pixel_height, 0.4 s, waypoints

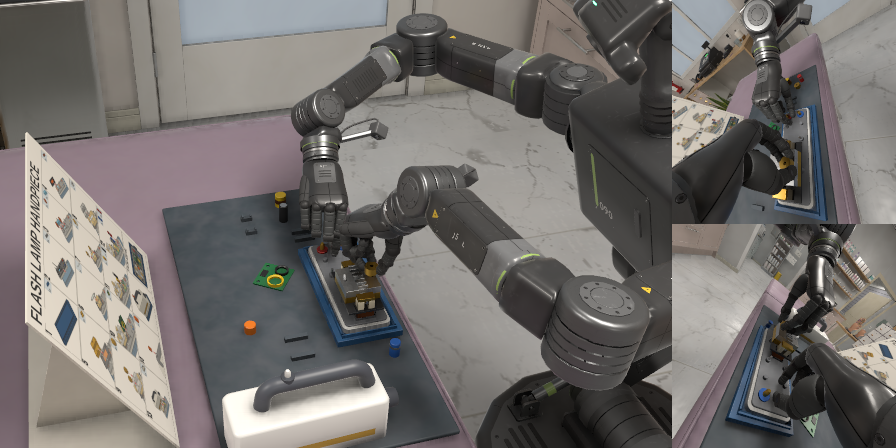R 24 896 1144, 2 96 -27, 11 -27 -96, 3, tips 15 34 124, 16 60 125, 7 43 74, -10 40 66, -21 39 59. L 84 850 1039, 0 100 -1, 69 0 -72, 10, tips 19 -35 124, 24 -59 124, 5 -61 125, -9 -40 61, -20 -39 55. Camera 950, 2 60 80, 100 -3 0

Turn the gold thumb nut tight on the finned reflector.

R333249043500499499517t499484503i500500500m499500501r500500500l500500501 L371264100501584499490t497474489i498510496m500514493r499499497l500500498
